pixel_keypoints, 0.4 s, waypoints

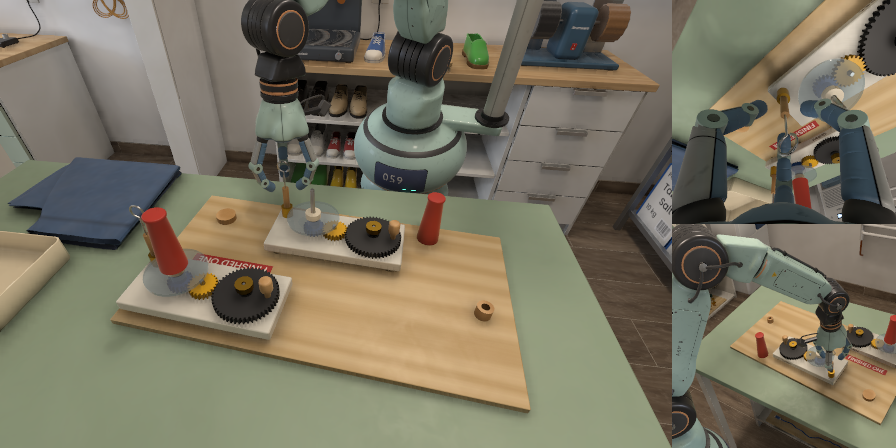R -94 -83 678, -2 80 60, 16 59 -79, 44, tips 0 -30 147, 26 15 146, -26 15 146. Base. Camera 1318, 1 -76 -65

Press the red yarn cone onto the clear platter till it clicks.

R444278423448372440451399429t500499500i501501500m500500500 B500500500
